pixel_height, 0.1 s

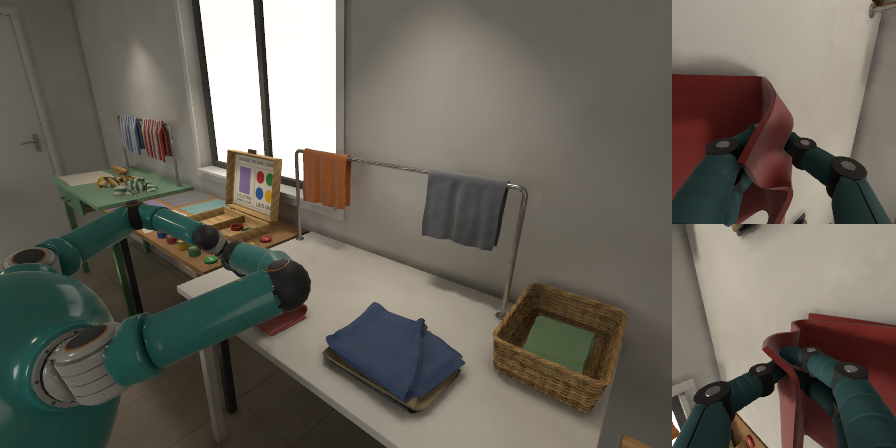R -147 579 954, 44 74 51, -49 68 -55, 0, tips 0 -4 141, 12 4 143, -12 6 144. L -272 588 1082, 43 74 51, 49 -67 56, 0, tips 0 5 145, 12 -4 147, -12 -4 147. Base. Camera 695, 0 36 93, 100 0 0

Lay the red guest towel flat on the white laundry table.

R283294100501500499500t500522486i500483491m500482490 L251275093501500499500t500468477i500525485m500527484 B500500500
